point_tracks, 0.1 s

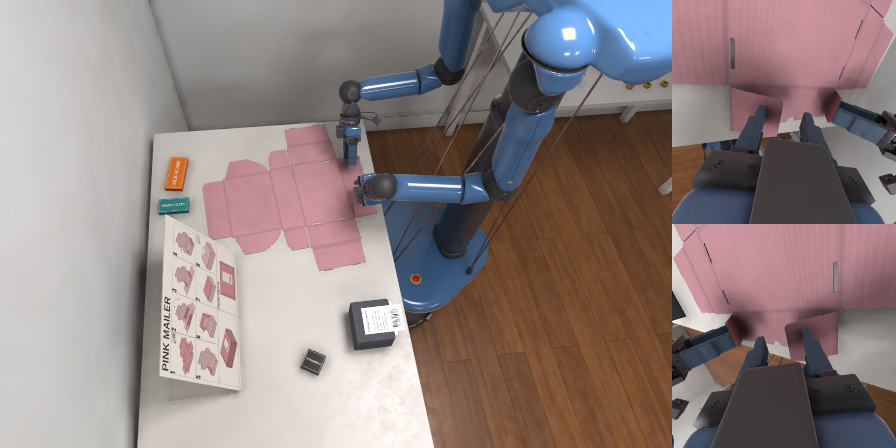R 47 -221 1671, 0 87 49, -23 -47 85, 50. L 80 -105 1605, -24 0 97, -18 -98 -5, 50. Base. Camera 2180, 5 -50 -87
0: (349.2, 123.0, 1.612)
1: (351.6, 161.3, 1.641)
2: (346.4, 153.8, 1.701)
10: (371.1, 188.2, 1.489)
11: (357.6, 180.0, 1.604)
12: (361.4, 201.3, 1.607)
base: (0.000, 0.000, 0.000)

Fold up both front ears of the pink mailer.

0: (350.7, 129.9, 1.630)
1: (352.1, 167.7, 1.658)
2: (346.8, 160.1, 1.717)
10: (370.3, 189.8, 1.515)
11: (356.3, 181.9, 1.629)
12: (359.9, 202.9, 1.632)
base: (0.001, 0.000, 0.000)
